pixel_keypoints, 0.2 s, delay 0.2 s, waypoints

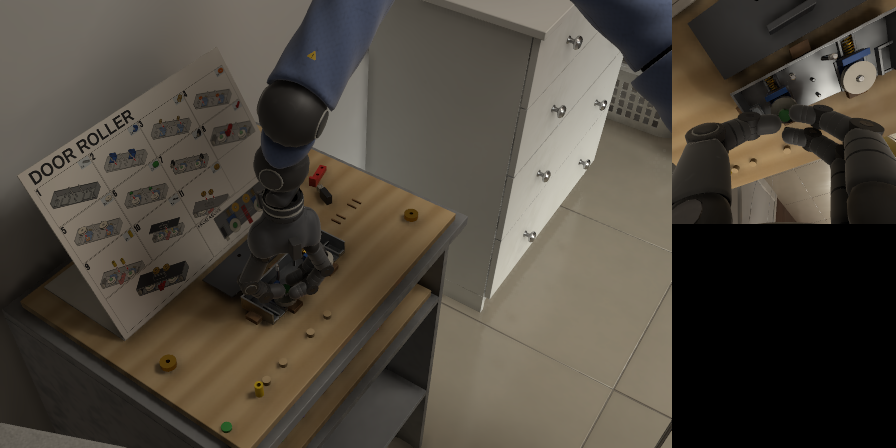R -79 109 1294, -1 72 69, 90 -28 32, 4, tips 0 -15 159, 15 15 160, -15 8 159. Base. Camera 1023, 0 -72 -69

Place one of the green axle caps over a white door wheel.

R447523502444605502456599501t500501499i500497499m500500500 B500500500
